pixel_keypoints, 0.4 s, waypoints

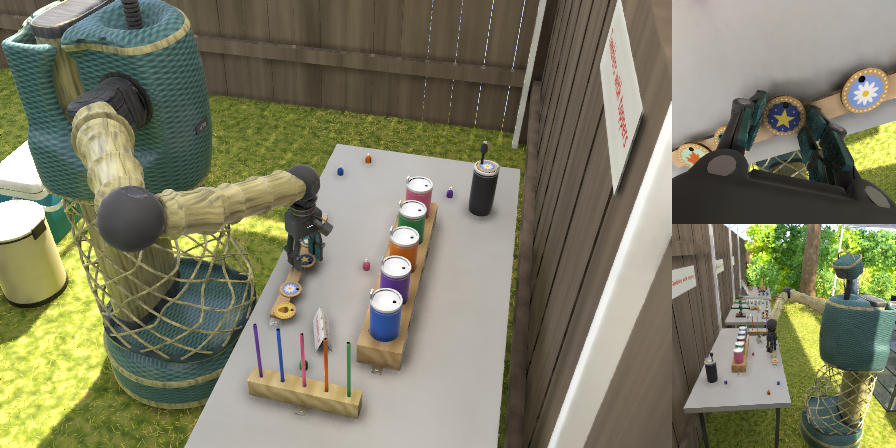R -79 83 1663, 1 78 63, -80 38 -47, 52. Base. Camera 1147, -1 -78 -63

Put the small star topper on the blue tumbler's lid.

R491469406501519413482539409 B500500500
